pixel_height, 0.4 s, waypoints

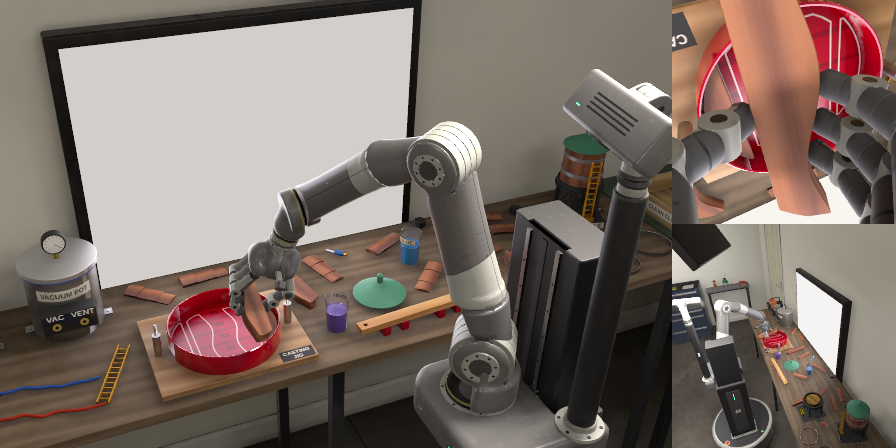R -178 1056 1433, -39 92 9, -91 -37 -18, 38, tips 0 -32 175, 30 30 178, 0 30 178, -30 30 178. Base. Camera 1226, 0 51 86, 100 -1 0

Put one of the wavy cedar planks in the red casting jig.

R236307107491501465485t500512497i500492498m500493498r500494499
